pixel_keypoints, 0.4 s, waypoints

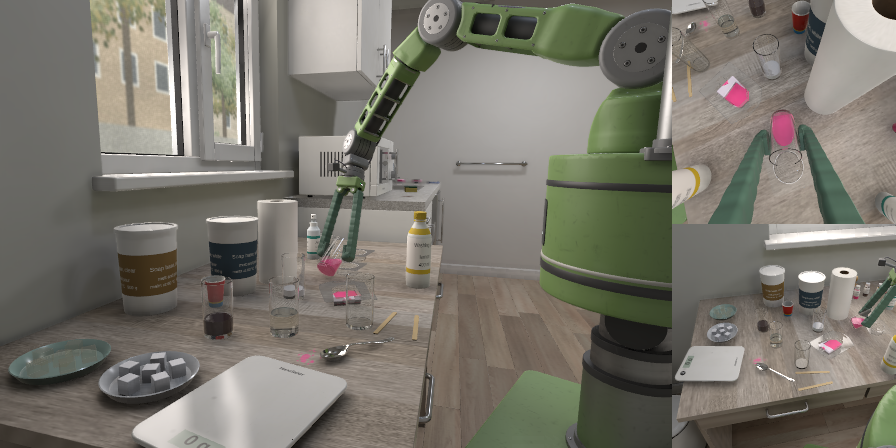R 0 80 1151, -21 96 -17, -83 -9 55, 58. Camera 1084, 1 -99 -14

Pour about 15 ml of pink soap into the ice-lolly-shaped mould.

R508481501510544502489540498
